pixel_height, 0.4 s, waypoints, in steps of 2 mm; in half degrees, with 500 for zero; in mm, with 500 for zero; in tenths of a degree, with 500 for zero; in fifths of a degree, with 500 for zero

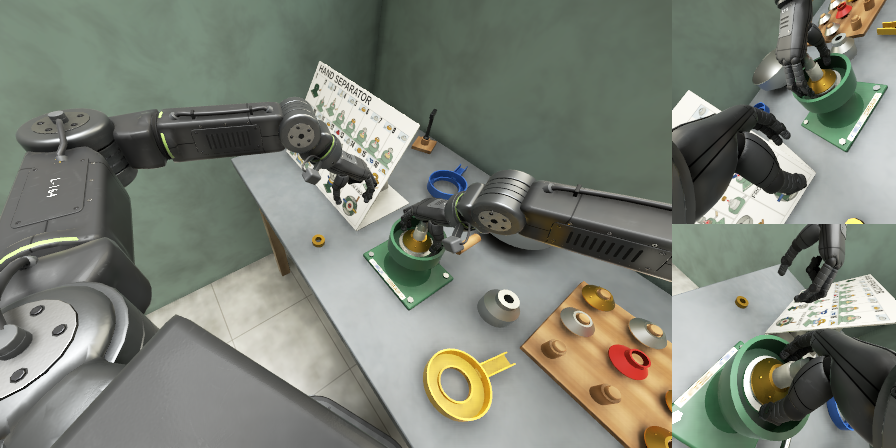R 172 447 333, 2 100 1, -57 1 82, 60, tips 12 4 104, 20 76 105, 5 76 105, -8 35 50, -18 34 45. L 35 413 412, 0 100 0, -98 0 -21, 46, tips 12 -10 105, 20 -68 105, 5 -69 105, -8 -34 55, -18 -33 50. Base. Head 28 50. Camera 1336, 0 77 63, 100 0 0

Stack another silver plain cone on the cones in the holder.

R434209486500503500509t500494500i500505500m500504500r500500502l500500502 L351197461500500500500t500500500i500500500l500500500 B500500500
